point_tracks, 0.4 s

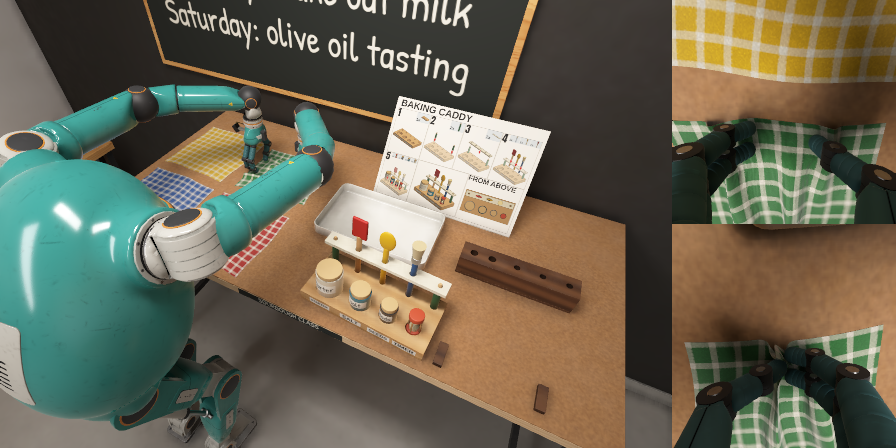R -83 -142 1279, 0 71 70, -47 62 -63, 0, tips 0 -6 142, 12 9 145, -12 8 144. L -261 -211 1347, -1 71 71, 47 -62 62, 51, tips 0 33 145, 12 -35 146, -12 -36 146. Base. Camera 828, 0 -70 -71
0: (307.6, 148.2, 1.195)
1: (310.8, 177.7, 1.286)
2: (307.7, 181.1, 1.273)
3: (0.000, -0.006, 0.142)
4: (0.012, 0.009, 0.145)
5: (-0.012, 0.008, 0.144)
10: (253.9, 130.6, 1.262)
11: (264.8, 155.9, 1.369)
12: (252.5, 166.8, 1.324)
13: (0.000, 0.033, 0.145)
14: (0.012, -0.035, 0.146)
15: (-0.012, -0.036, 0.146)
base: (0.000, 0.000, 0.000)

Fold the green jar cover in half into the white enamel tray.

0: (307.7, 148.6, 1.196)
1: (310.9, 178.0, 1.287)
2: (307.8, 181.4, 1.275)
3: (0.000, 0.014, 0.130)
4: (0.012, -0.009, 0.136)
5: (-0.012, -0.008, 0.137)
10: (253.9, 130.4, 1.263)
11: (262.8, 157.4, 1.363)
12: (254.5, 164.8, 1.332)
13: (0.000, 0.016, 0.141)
14: (0.012, -0.022, 0.144)
15: (-0.012, -0.022, 0.144)
